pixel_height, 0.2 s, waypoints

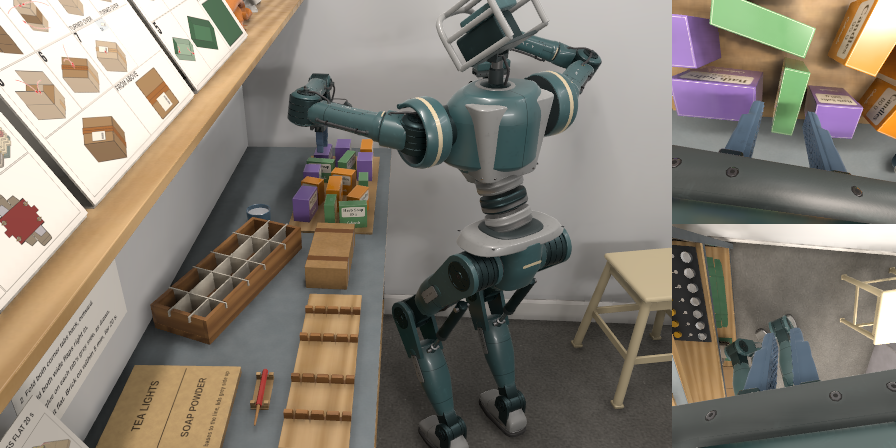R 485 693 2050, 1 100 1, 98 -1 20, 15. L -67 813 1948, -1 100 0, -24 0 -97, 42. Base. Camera 943, -1 49 87, 100 3 0

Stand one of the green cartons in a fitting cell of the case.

R488095250 L321150115500499500497 B500500500
